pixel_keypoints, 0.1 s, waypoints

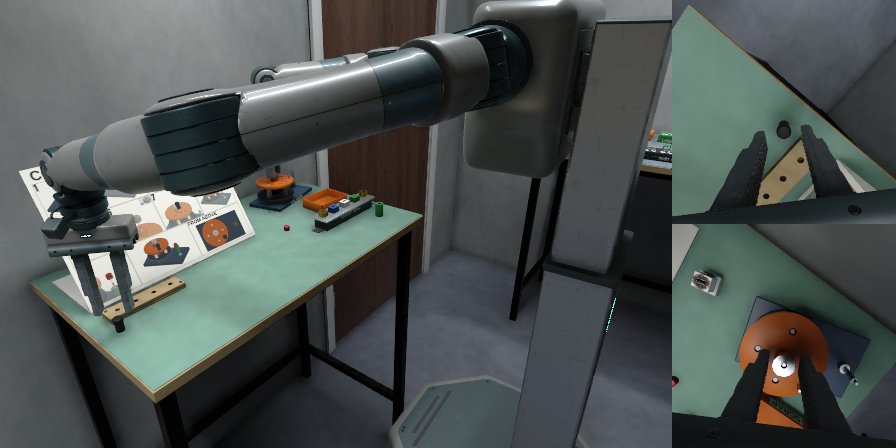R -184 -156 1319, 3 91 42, 24 -42 88, 35. L -399 146 799, 3 90 43, -99 9 -13, 41. Base. Camera 514, -3 -90 -43

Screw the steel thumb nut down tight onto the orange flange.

R433360500436422512438419489 L261532500261623500296617500 B500500500
